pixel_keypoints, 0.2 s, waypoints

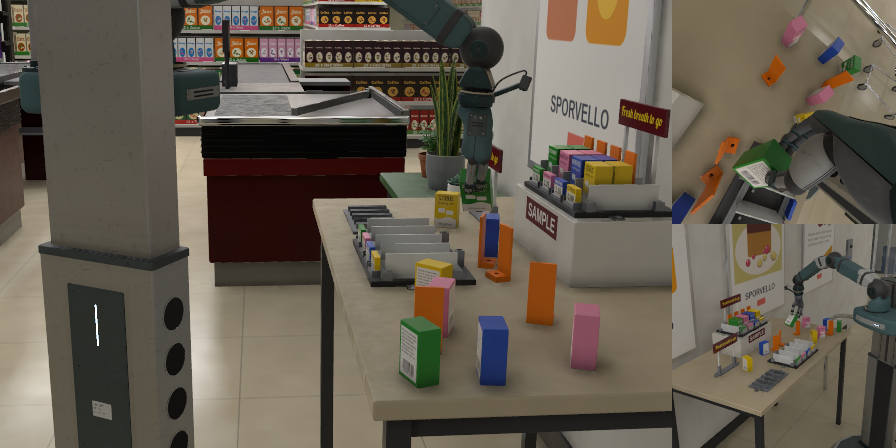R 259 -88 1583, 4 62 78, -16 78 -61, 32, tips 15 23 124, 21 69 125, 4 70 125. Base. Camera 1348, 1 -97 -24

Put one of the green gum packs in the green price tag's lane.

R627360505630418499622438507t501508498i500495499m500498499
